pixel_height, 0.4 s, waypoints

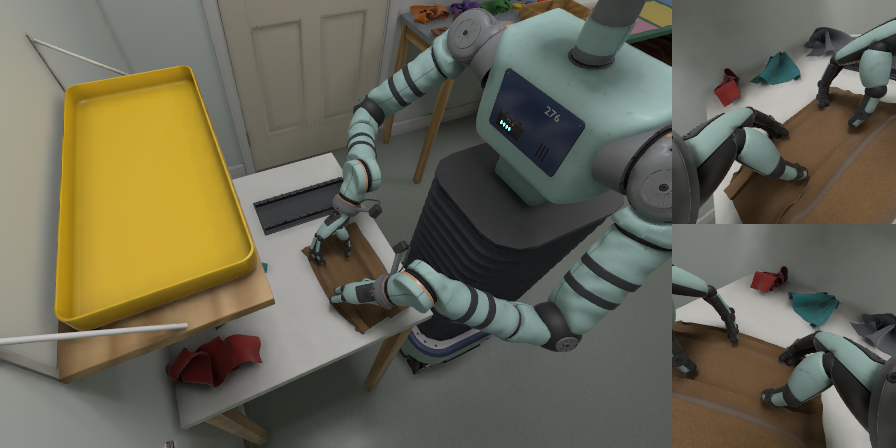R 17 689 414, 20 90 -40, -95 9 -29, 47, tips 13 11 105, 17 69 106, 3 72 105. L 57 690 328, -4 90 44, 97 -7 23, 53, tips 13 -10 106, 17 -72 107, 4 -79 106. Base. Camera 709, 2 80 59, 100 -3 0

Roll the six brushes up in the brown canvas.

R332253031501500498493t500504500i500494500m500494500 L351289030500499498511t500509498i500499499m499505500
